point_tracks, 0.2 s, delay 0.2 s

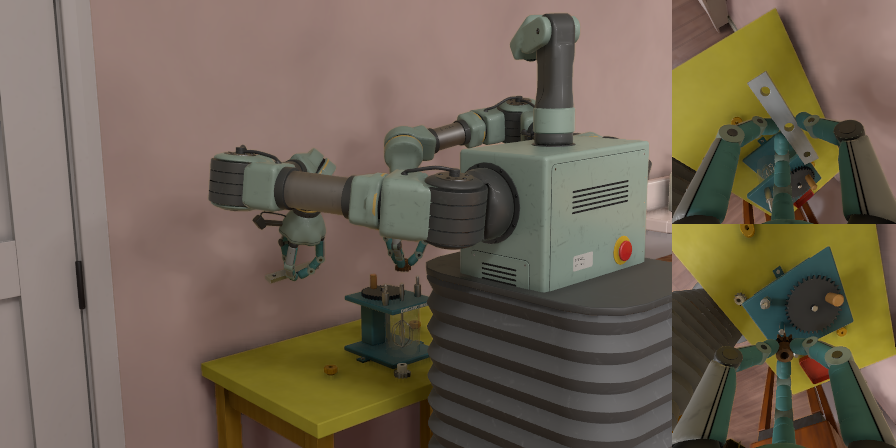R 144 75 1841, 2 98 21, 37 -20 91, 16, tips 0 -15 147, 15 8 147, -14 8 147. L -84 99 1799, -16 85 51, -60 -49 63, 17, tips 0 23 147, 10 -9 145, -10 -9 144. Base. Camera 661, -3 -98 -20
0: (402.4, 203.0, 1.816)
1: (399.8, 260.1, 1.824)
2: (404.9, 256.1, 1.857)
3: (0.000, -0.015, 0.147)
4: (0.015, 0.008, 0.147)
5: (-0.014, 0.008, 0.147)
10: (302.9, 222.0, 1.738)
11: (289.7, 265.9, 1.811)
12: (299.8, 275.2, 1.787)
13: (0.000, 0.023, 0.147)
14: (0.010, -0.009, 0.145)
15: (-0.010, -0.009, 0.144)
base: (0.000, 0.000, 0.000)

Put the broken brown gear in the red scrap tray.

0: (441.8, 199.5, 1.858)
1: (432.3, 252.1, 1.891)
2: (434.7, 249.1, 1.909)
3: (0.000, -0.009, 0.144)
4: (0.007, 0.004, 0.143)
5: (-0.004, 0.002, 0.142)
10: (303.2, 221.8, 1.738)
11: (292.0, 267.5, 1.806)
12: (298.0, 273.2, 1.792)
13: (0.000, 0.014, 0.143)
14: (0.005, -0.003, 0.141)
15: (-0.005, -0.003, 0.141)
